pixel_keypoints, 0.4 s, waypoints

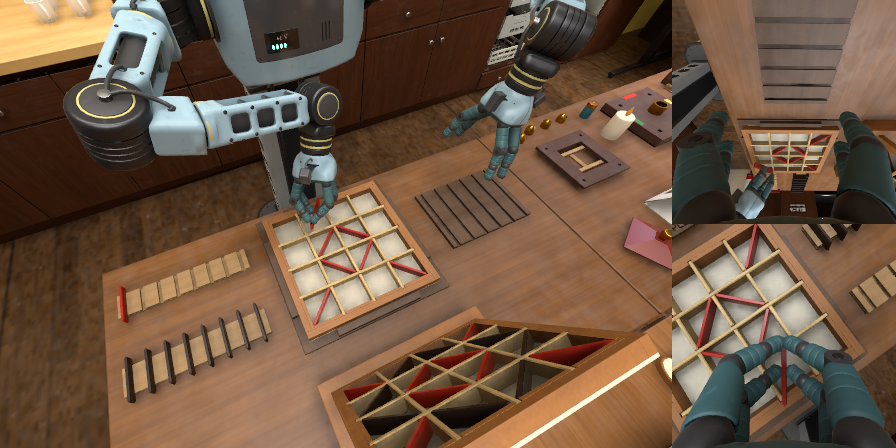R -48 -23 670, -7 86 50, -99 -14 10, 0, tips 19 -7 131, 19 7 130, -19 9 131, -19 -9 131. L 277 -147 636, -26 64 73, 42 75 -51, 112, tips 19 66 131, 19 -66 131, -19 -66 131, -19 66 131. Base. Camera 622, -1 -56 -83

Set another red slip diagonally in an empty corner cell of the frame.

R532375549525457543517453546t500501499i500498499m500496498r500504499 L676306501t500500500i500500500m500500500r500500500 B500500500
